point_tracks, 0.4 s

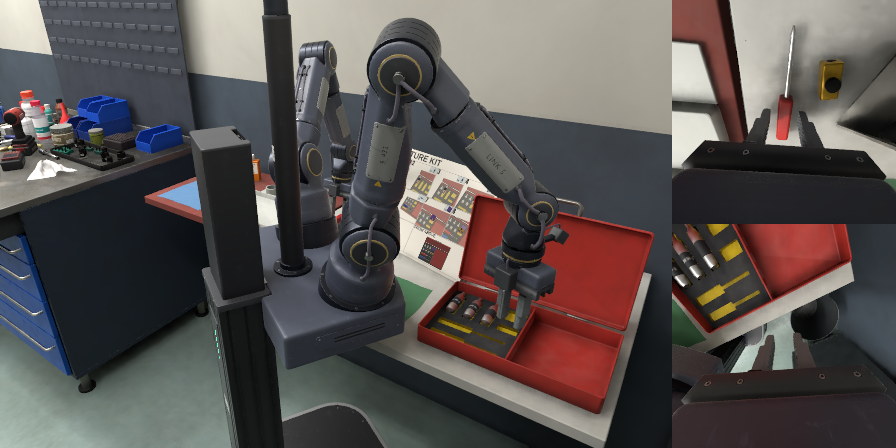R 318 168 900, 2 89 45, 55 36 -75, 26. L 7 -28 1662, -8 94 32, 81 25 -53, 38. Base. Camera 741, -2 -89 -45
0: (519.9, 258.3, 0.846)
1: (500.0, 309.0, 0.918)
2: (520.9, 321.9, 0.883)
10: (340.1, 179.9, 1.624)
11: (344.2, 216.9, 1.647)
12: (330.0, 212.7, 1.678)
base: (0.000, 0.000, 0.000)

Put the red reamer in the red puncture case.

0: (520.0, 258.5, 0.846)
1: (500.0, 309.1, 0.917)
2: (520.9, 322.1, 0.882)
10: (340.0, 180.1, 1.624)
11: (339.4, 215.7, 1.657)
12: (334.4, 214.2, 1.668)
